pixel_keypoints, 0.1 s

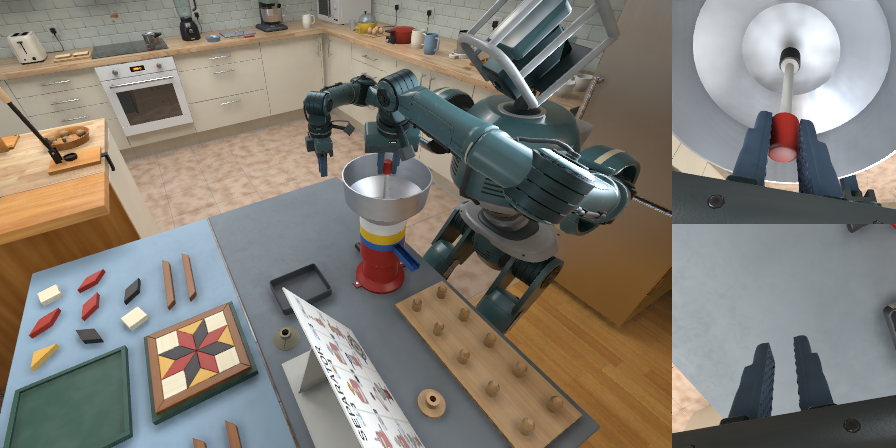R -40 -166 1044, 3 77 64, 23 62 -75, 18. L 120 -131 787, 3 53 85, -100 0 4, 21. Base. Camera 779, -4 -77 -64

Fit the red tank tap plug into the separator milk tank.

R484365499 L555357501538416501561416501 B500500500
